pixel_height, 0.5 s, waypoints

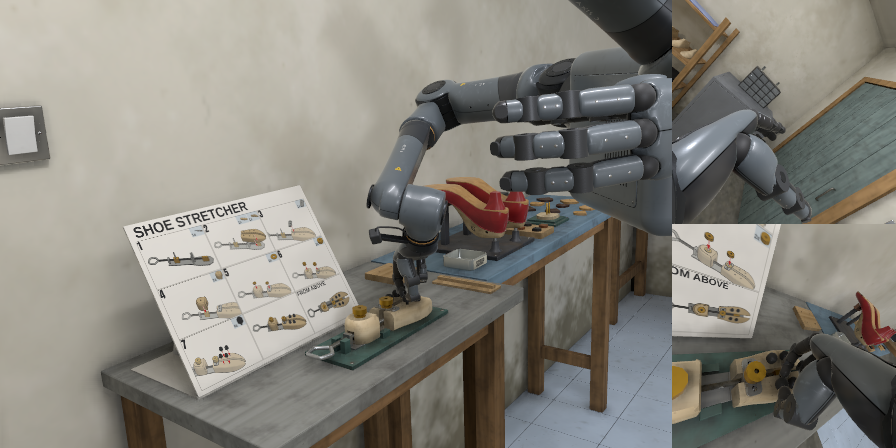R 114 410 1148, 1 100 -2, -9 2 100, 5, tips 16 31 108, 25 58 109, 6 45 63, -14 43 56. L 144 35 474, -89 5 45, 45 -1 89, 96, tips 17 13 122, 29 -106 123, 6 -107 125, -18 -107 121. Base. Camera 465, -1 22 98, 100 6 0

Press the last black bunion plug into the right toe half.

R408302045500500500495t502510496i499491495m500500500r500499501 L529121430m500500500 B500500500
